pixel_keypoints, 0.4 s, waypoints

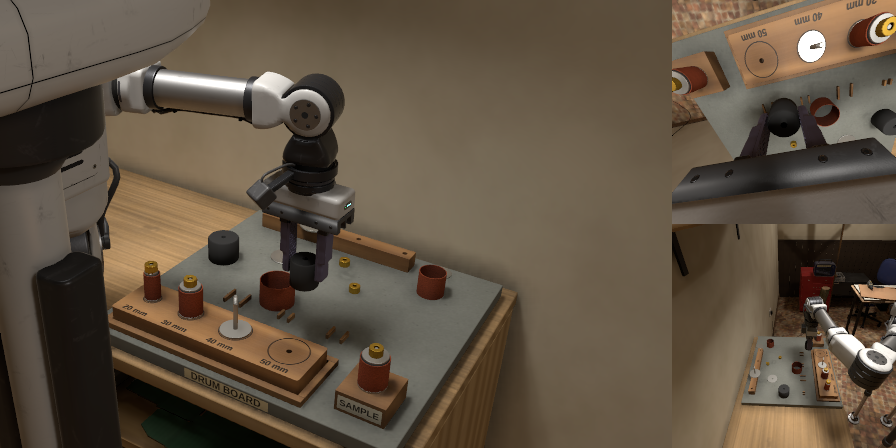R -41 56 1006, -6 88 47, -88 -27 39, 39. Base. Camera 1455, 7 -89 -46

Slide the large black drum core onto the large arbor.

R400445464418580466383561465 B500500500
